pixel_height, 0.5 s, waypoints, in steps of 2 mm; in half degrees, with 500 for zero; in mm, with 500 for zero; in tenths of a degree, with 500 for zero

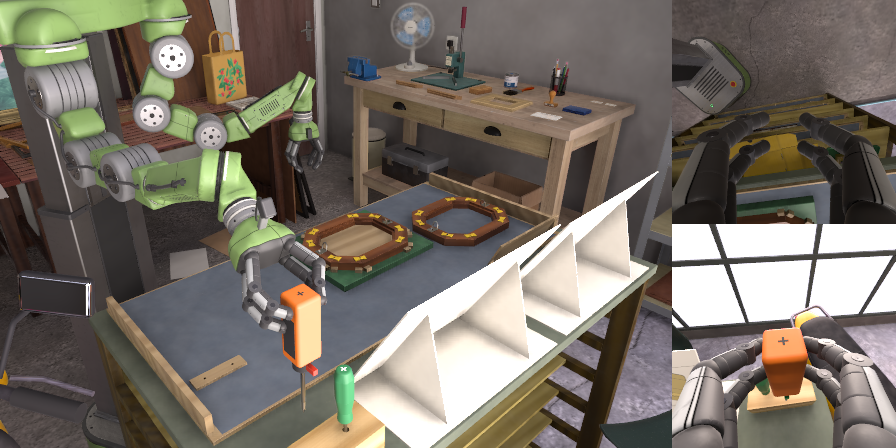R -57 443 602, 51 49 -71, -81 0 -58, 35, tips 18 -26 145, 18 25 145, -18 27 146, -18 -24 145. L -111 648 1658, 0 100 0, 88 0 47, 32, tips 19 24 146, 18 -24 147, -18 -24 147, -18 24 147. Base. Camera 1633, -1 46 89, 100 2 0

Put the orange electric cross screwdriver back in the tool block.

R297347583498505497485t501532485i499454472m499452471r499544476 L304164492500500500499i500500499m500500500r500501500 B500500500
